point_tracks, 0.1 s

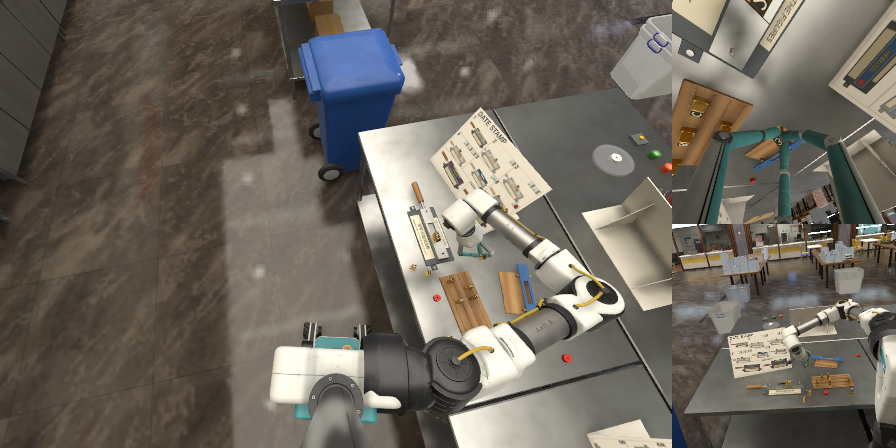R 531 107 1089, 57 44 70, 79 -52 -31, 6, tips 0 -13 199, 1 1 198, -12 8 199. Base. Camera 1997, -1 -42 -91
0: (471.1, 238.9, 1.006)
1: (475.7, 253.9, 1.093)
2: (482.5, 250.4, 1.085)
3: (0.000, -0.013, 0.199)
4: (0.001, 0.001, 0.198)
5: (-0.012, 0.008, 0.199)
base: (0.000, 0.000, 0.000)

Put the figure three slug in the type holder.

0: (457.0, 223.2, 1.015)
1: (455.9, 237.7, 1.116)
2: (460.3, 234.6, 1.114)
3: (0.000, -0.006, 0.197)
4: (-0.003, -0.001, 0.196)
5: (-0.003, -0.002, 0.195)
